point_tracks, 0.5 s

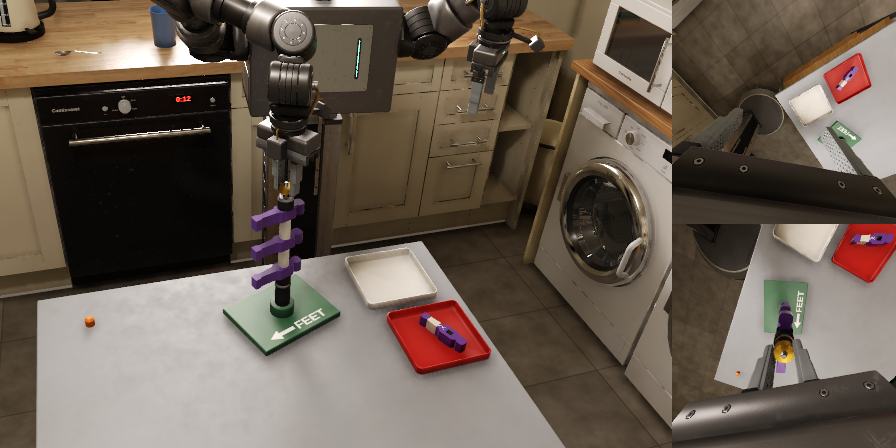R -93 -73 1313, -7 81 59, 84 37 -40, 25. L 307 -266 1468, -7 81 58, -44 50 -74, 110. Camera 1050, 7 -81 -58
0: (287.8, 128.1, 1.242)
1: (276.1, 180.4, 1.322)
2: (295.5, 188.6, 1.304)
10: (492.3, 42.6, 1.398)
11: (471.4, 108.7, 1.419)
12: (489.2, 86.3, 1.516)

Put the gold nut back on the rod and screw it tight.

0: (288.3, 129.9, 1.245)
1: (281.7, 184.1, 1.320)
2: (289.8, 188.3, 1.310)
